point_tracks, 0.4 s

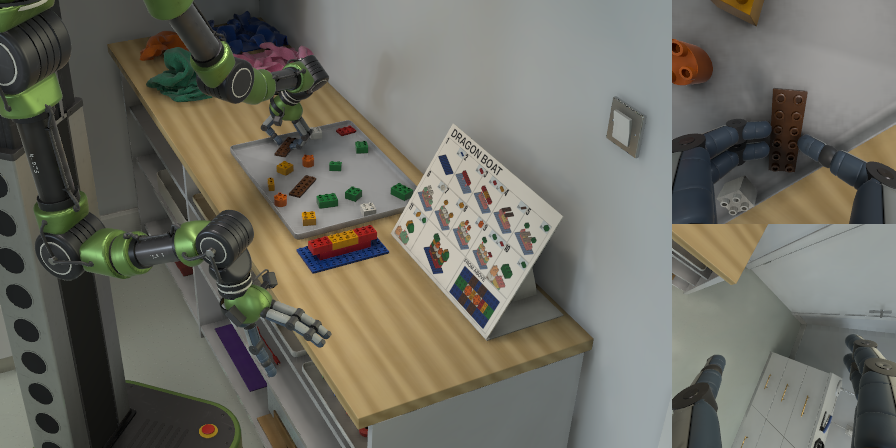R -71 219 1697, 68 72 11, 61 -47 -64, 126, tips 0 -75 146, 12 74 147, -12 74 147. L -132 -210 2692, 0 83 56, -94 -19 28, 26, tips 0 22 129, 12 -20 130, -12 -21 130. Base. Camera 2106, 0 -83 -56
0: (244.1, 301.3, 1.683)
1: (268.7, 368.0, 1.744)
2: (318.5, 334.7, 1.650)
3: (0.000, -0.075, 0.146)
4: (0.012, 0.074, 0.147)
5: (-0.012, 0.074, 0.147)
10: (284.9, 105.2, 2.625)
11: (278.2, 143.7, 2.698)
12: (294.0, 146.5, 2.685)
13: (0.000, 0.022, 0.129)
14: (0.012, -0.020, 0.130)
15: (-0.012, -0.021, 0.130)
base: (0.000, 0.000, 0.000)

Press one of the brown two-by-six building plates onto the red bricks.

0: (244.0, 301.3, 1.683)
1: (268.7, 368.0, 1.744)
2: (318.4, 334.7, 1.650)
10: (284.9, 104.9, 2.624)
11: (279.9, 143.7, 2.697)
12: (292.4, 145.9, 2.686)
13: (0.000, 0.018, 0.129)
14: (0.012, -0.015, 0.130)
15: (-0.012, -0.016, 0.130)
base: (0.000, 0.000, -0.001)
